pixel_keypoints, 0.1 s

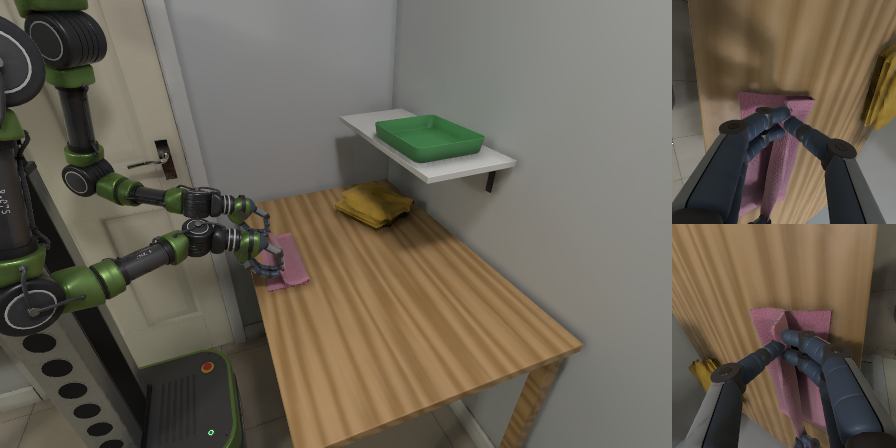R -166 127 993, 54 60 58, -80 59 13, 0, tips 0 -9 145, 12 5 146, -12 3 146. L -235 23 1163, 52 58 63, 74 -67 1, 0, tips 0 8 145, 12 -2 145, -12 -5 146. Base. Camera 1457, -3 -85 -52

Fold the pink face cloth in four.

R410534503443565502436574503t500538472i500469481m500471481 L402480503431507502424516503t500463472i500528482m500531481
